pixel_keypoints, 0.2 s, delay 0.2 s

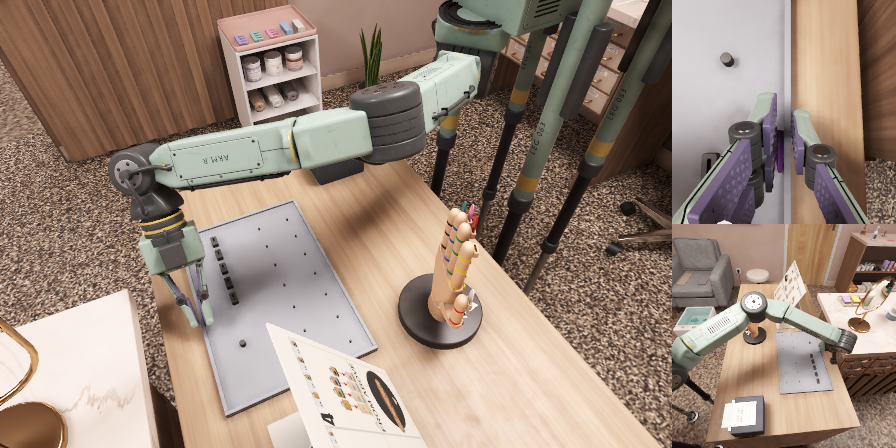R -223 146 707, 25 92 29, -91 32 -26, 10. Base. Camera 658, -3 -67 -74

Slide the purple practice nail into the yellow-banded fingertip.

R335534500369629499354637501 B500500500
